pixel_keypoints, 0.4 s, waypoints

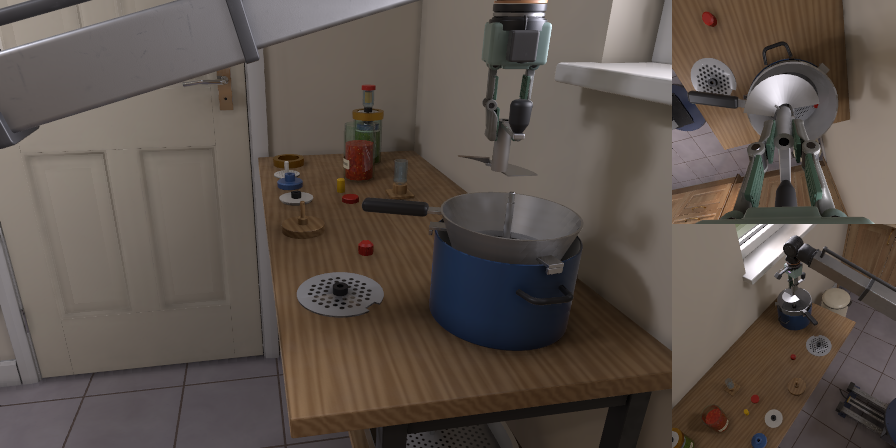R 229 -130 694, 0 92 40, 100 2 -7, 20. Base. Camera 418, 0 -93 -38

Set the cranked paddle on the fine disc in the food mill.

R695221472674365470690365472 B500500500
